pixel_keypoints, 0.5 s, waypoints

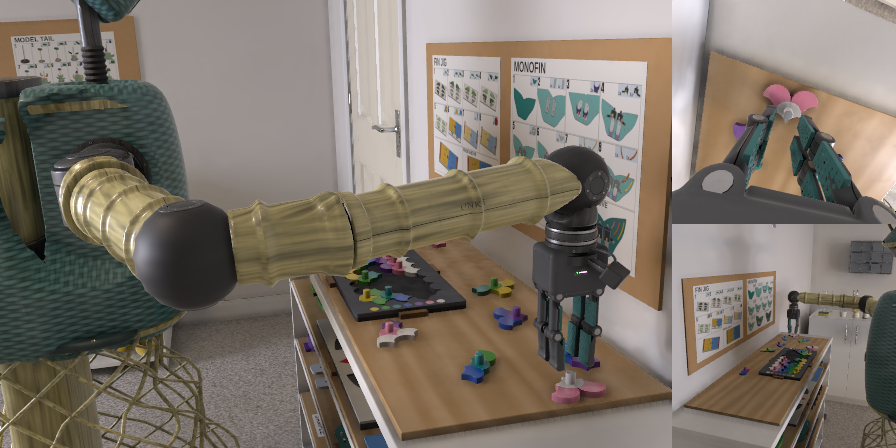R 309 167 929, 5 96 26, -97 10 -20, 30. Base. Camera 479, -5 -97 -26

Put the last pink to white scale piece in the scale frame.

R730570504743691503709699503 B500500500
